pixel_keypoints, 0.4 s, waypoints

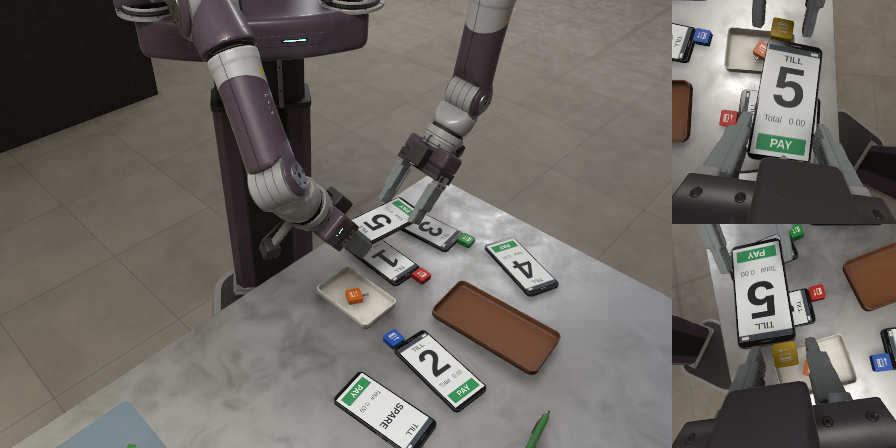R 26 26 950, 47 36 81, 62 51 -59, 46. L 117 -32 1026, -49 84 23, -61 -52 60, 67. Camera 1592, 1 -76 -65

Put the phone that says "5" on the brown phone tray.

R450470440478498448503532445 L599386499551458494580489502
